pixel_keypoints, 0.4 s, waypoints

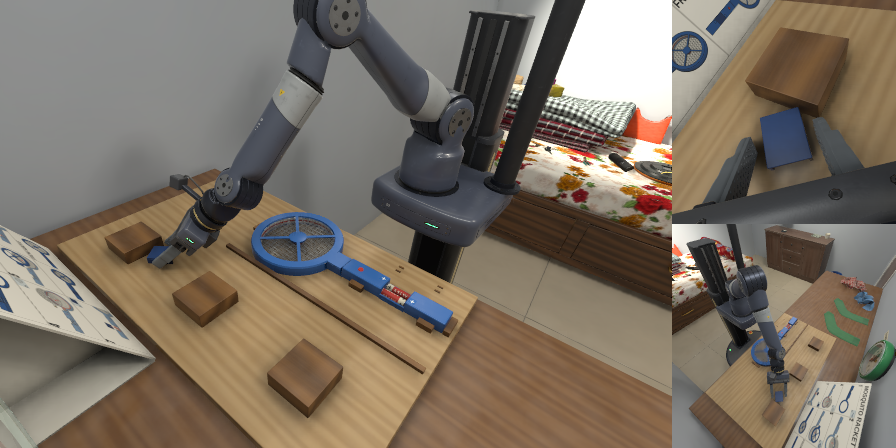R -351 56 743, -77 54 34, -3 -57 82, 58. Camera 528, 6 -82 -57

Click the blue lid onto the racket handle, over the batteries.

R368492500329544531332534470
